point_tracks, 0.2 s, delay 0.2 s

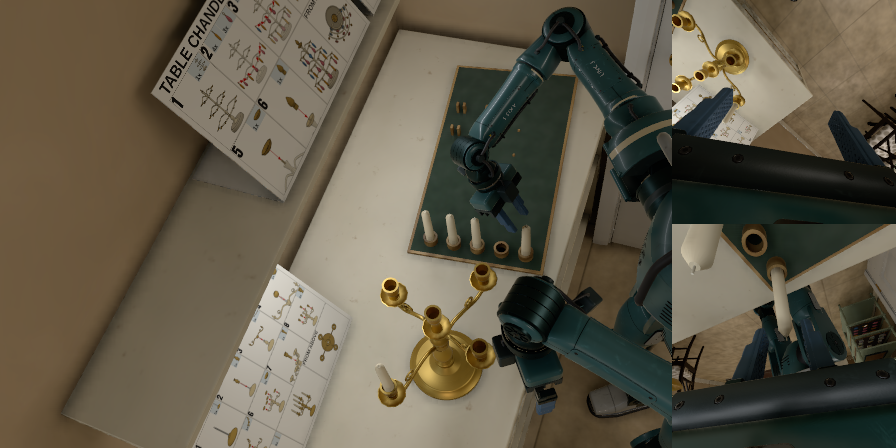R 388 -12 1625, 58 63 52, 57 -77 29, 38. L 268 198 1049, 21 48 85, 22 83 -52, 110. Base. Camera 1626, -21 -48 -85
0: (489.2, 181.1, 1.562)
1: (508.6, 228.1, 1.616)
2: (522.2, 207.4, 1.633)
10: (528.8, 334.9, 0.946)
11: (544.6, 410.1, 1.015)
12: (511.9, 323.4, 1.082)
base: (0.000, 0.000, 0.000)

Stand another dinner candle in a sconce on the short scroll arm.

0: (497.4, 193.0, 1.580)
1: (516.3, 238.9, 1.635)
2: (529.4, 218.2, 1.652)
10: (528.8, 335.1, 0.946)
11: (544.6, 410.3, 1.015)
12: (511.9, 323.6, 1.082)
